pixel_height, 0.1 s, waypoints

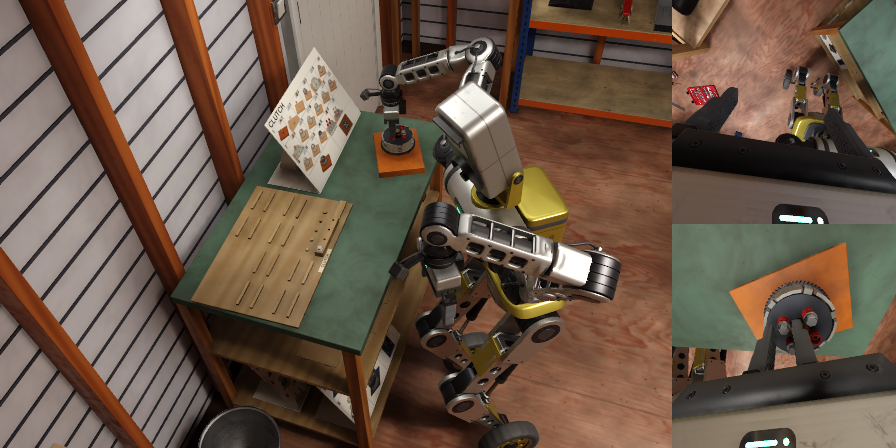R 46 1397 1623, 0 100 0, 6 0 100, 22. L 93 1060 737, 0 100 0, -24 0 97, 110. Base. Camera 1527, -7 75 66, 100 10 0

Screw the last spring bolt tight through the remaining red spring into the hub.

R391125149500499500500 B500500500
